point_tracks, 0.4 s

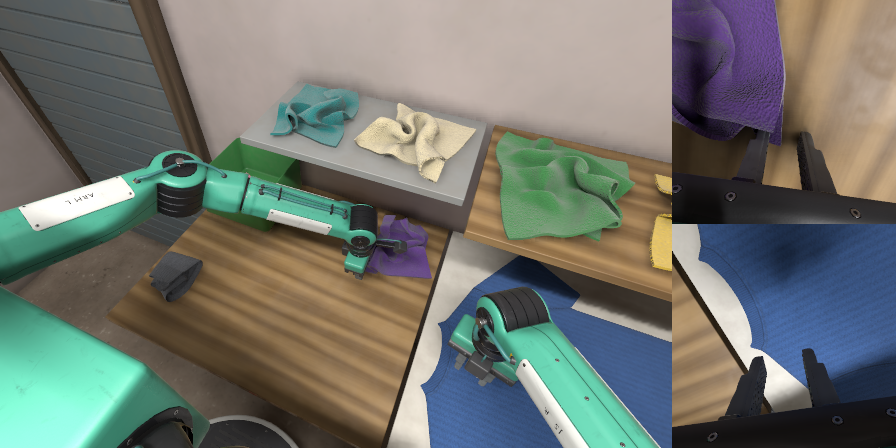R 247 266 652, 2 67 75, 78 46 -43, 36. L 67 120 946, 6 56 83, -37 78 -50, 28. Base. Camera 808, -1 -66 -75
0: (491.3, 341.6, 0.563)
1: (456.9, 359.7, 0.664)
2: (485.9, 379.3, 0.640)
10: (360.2, 245.3, 0.847)
11: (357.3, 276.2, 0.934)
12: (363.3, 260.9, 0.958)
base: (0.000, 0.000, 0.000)

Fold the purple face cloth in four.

0: (491.3, 341.5, 0.563)
1: (456.9, 359.6, 0.664)
2: (486.0, 379.2, 0.640)
10: (360.2, 246.1, 0.849)
11: (358.1, 274.4, 0.940)
12: (362.4, 263.6, 0.957)
